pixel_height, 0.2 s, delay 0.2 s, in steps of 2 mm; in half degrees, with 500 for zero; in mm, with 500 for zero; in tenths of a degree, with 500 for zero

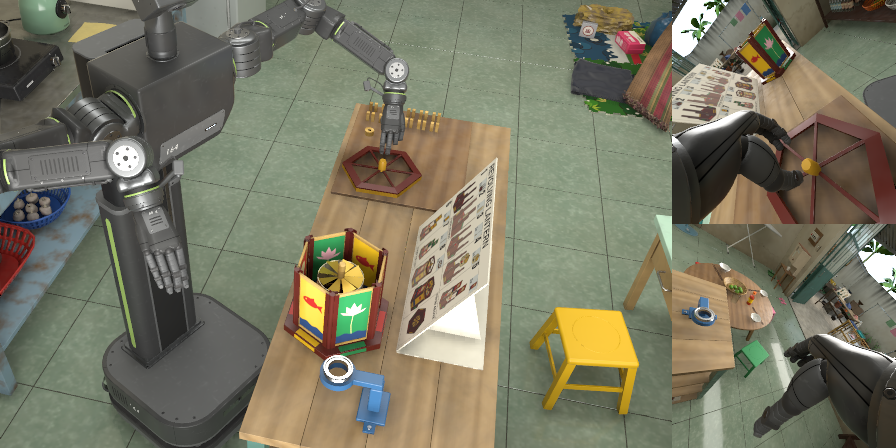R -237 902 871, 0 100 0, 53 0 -85, 81, tips 13 -10 103, 18 89 104, 3 90 105, -11 90 102, -24 88 86. L 200 1156 1608, 0 100 0, 6 0 100, 37, tips 13 -15 105, 20 -63 105, 5 -64 105, -8 -34 55, -18 -33 50. Base. Camera 2102, 4 67 74, 100 -6 0

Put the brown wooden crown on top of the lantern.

R170264600t500500500 L384145473500500500499t500500500m500500500l500500499 B500500500
